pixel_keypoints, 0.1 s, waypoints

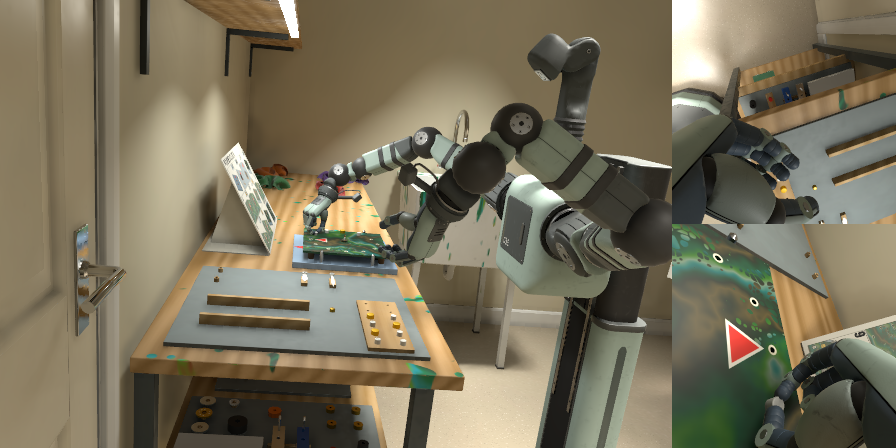R -65 32 1717, -11 97 24, -69 10 -72, 2, tips 15 28 90, 16 47 92, 6 38 53, -8 36 47. L 79 21 905, -62 -1 78, -6 -100 -6, 25, tips 12 -21 105, 18 -58 106, 4 -58 106, -10 -58 102. Base. Camera 500, 9 -97 -24

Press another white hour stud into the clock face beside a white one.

R483447492483505495475507491t500498500i500501500m500500500r500499501 L607521500548495500549541500t500500500i500500500m500500500r499500500 B500499500
